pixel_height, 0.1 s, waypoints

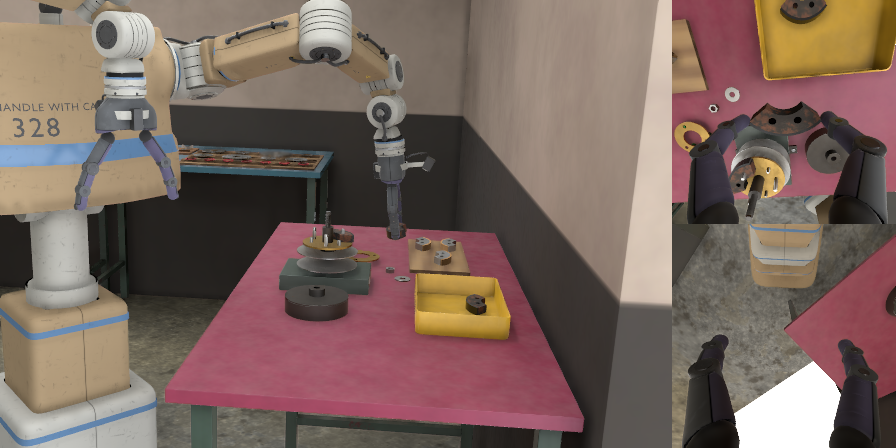R -306 233 1113, 0 100 0, 76 0 65, 126, tips 0 -74 146, 0 74 147. L 136 359 1493, 13 99 -1, -14 1 -99, 83, tips 0 52 146, 0 -48 147. Base. Camera 513, 1 23 97, 100 -3 0

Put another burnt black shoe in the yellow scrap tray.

R128195280 L443263090499500497485t500492500i500512500
